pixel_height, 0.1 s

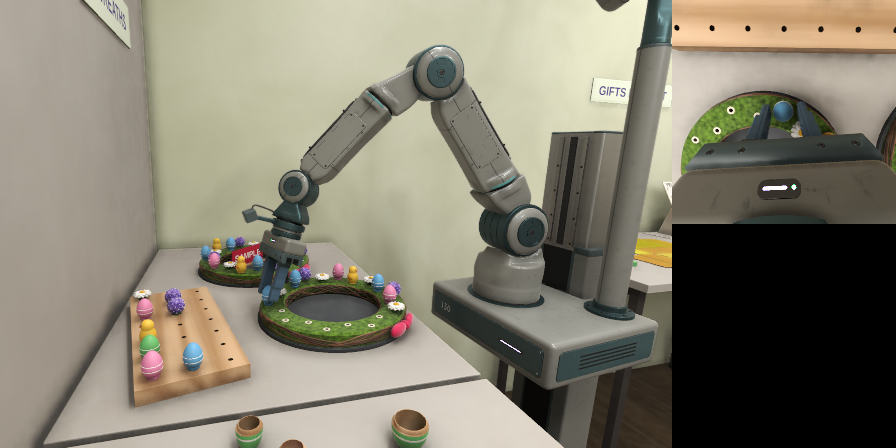R -132 297 761, -26 95 -18, -57 0 82, 38. Base. Camera 358, 1 19 98, 100 -3 0

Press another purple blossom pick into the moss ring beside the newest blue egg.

R267279087500501500500 B500500500
